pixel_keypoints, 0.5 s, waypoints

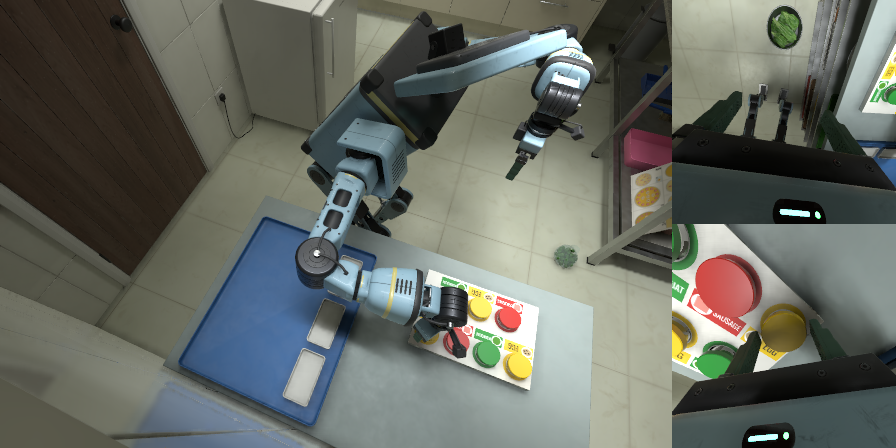R 249 284 939, 0 50 87, -84 47 -27, 68. L 506 -175 972, 0 50 86, -52 74 -43, 110. Base. Camera 1009, 0 -50 -86

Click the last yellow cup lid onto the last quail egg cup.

R607612430 L700358500 B500500500
